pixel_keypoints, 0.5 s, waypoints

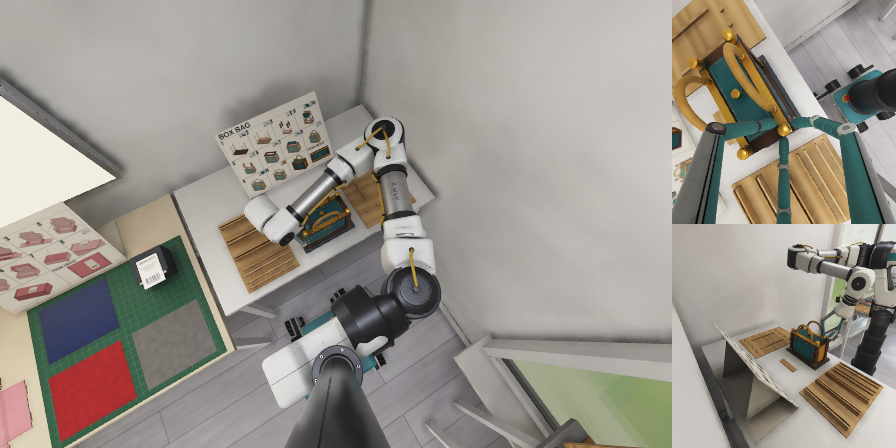R -112 32 1028, 27 20 94, -50 87 -4, 26, tips 0 -19 199, 17 10 199, -17 10 200. Base. Camera 1119, 0 -36 -93

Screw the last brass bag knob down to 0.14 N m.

R454502499463503507473521491t500500500i500500500m501500500 B500500500
